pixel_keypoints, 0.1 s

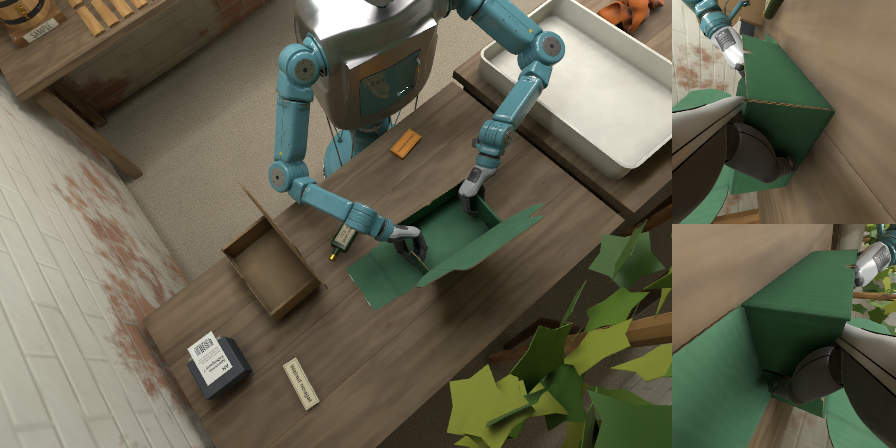R 225 100 1144, 37 85 38, 88 -45 15, 0, tips 15 38 124, 21 50 124, 4 51 125. L 411 -45 1178, 38 71 59, 79 -58 19, 4, tips 11 -37 124, 20 -55 124, 5 -57 125. Base. Camera 1927, -11 -36 -93

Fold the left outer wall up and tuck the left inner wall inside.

R564500509574556506580552505t503518493i499493497m501493497 L631429506640474504636479505t502485495i499510496m500506497 B500500500
